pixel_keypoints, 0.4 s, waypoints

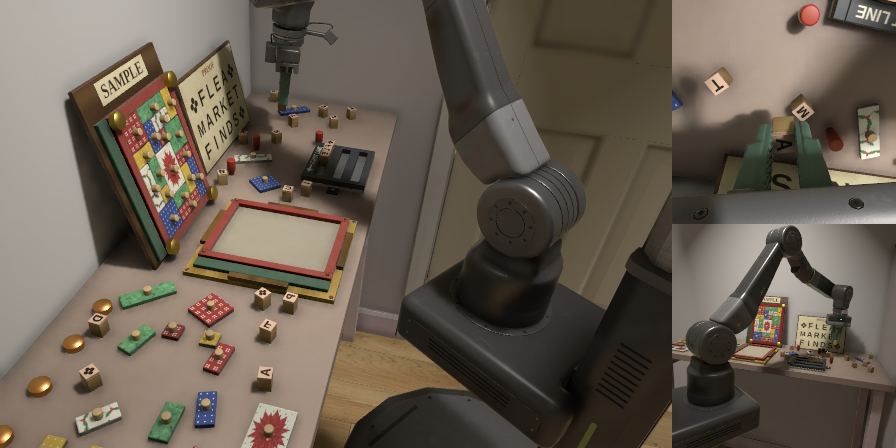R -114 -274 1186, -14 82 55, 10 56 -82, 16. Camera 575, 7 -81 -58

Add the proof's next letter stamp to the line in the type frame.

R461239465459321466455325478
